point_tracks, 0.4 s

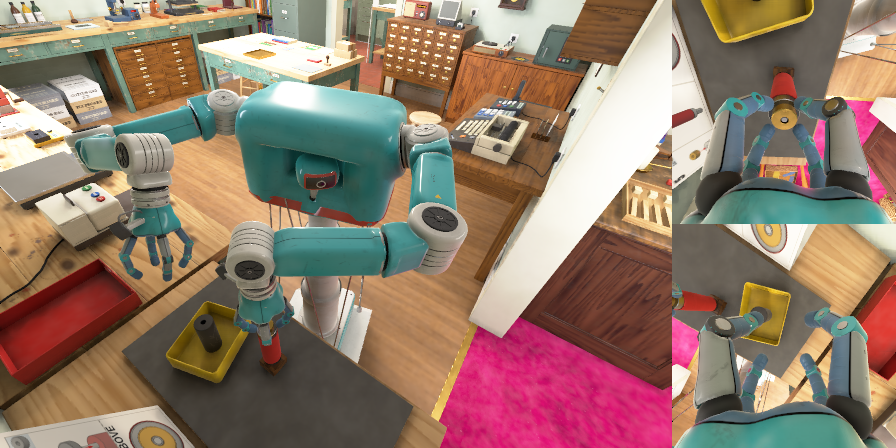R -336 83 598, -6 94 32, -68 -27 68, 62, tips 0 -38 123, 37 0 123, 0 38 124, -38 0 123. L -135 196 603, -6 73 68, -23 -68 70, 35, tips 0 24 123, 24 0 123, 0 -24 123, -24 0 123. Base. Camera 1595, 5 -74 -67
0: (151.6, 206.0, 0.559)
1: (166.6, 274.4, 0.570)
2: (153.9, 258.7, 0.625)
3: (0.000, -0.038, 0.123)
4: (0.037, 0.000, 0.123)
5: (0.000, 0.038, 0.124)
6: (-0.038, 0.000, 0.123)
10: (258.4, 287.9, 0.521)
11: (264.3, 311.7, 0.622)
12: (266.4, 337.4, 0.584)
13: (0.000, 0.024, 0.123)
14: (0.024, 0.000, 0.123)
15: (0.000, -0.024, 0.123)
16: (-0.024, 0.000, 0.123)
base: (0.000, 0.000, 0.000)

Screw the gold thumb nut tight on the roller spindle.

0: (151.5, 206.1, 0.559)
1: (166.6, 274.6, 0.570)
2: (153.8, 258.7, 0.625)
3: (0.000, -0.037, 0.123)
4: (0.038, 0.000, 0.124)
10: (258.2, 287.6, 0.522)
11: (254.0, 317.4, 0.612)
12: (276.9, 330.8, 0.595)
15: (0.000, -0.025, 0.123)
16: (-0.025, 0.000, 0.123)
